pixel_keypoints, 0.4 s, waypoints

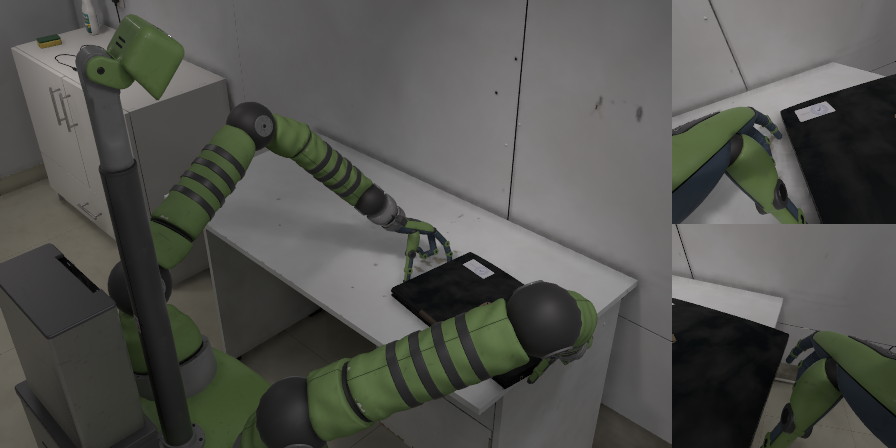R 465 299 1613, -14 64 76, 84 -34 43, 85, tips 15 -28 141, 15 110 144, 6 33 81. L 232 115 1919, 25 93 27, -83 35 -43, 85, tips 15 28 141, 15 -110 144, 6 -34 81. Camera 1158, -5 -84 -54

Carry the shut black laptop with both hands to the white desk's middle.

R733657507695716507730686507i500500500m500500500 L584503493579581494609559493t500499500i500500500m500500500
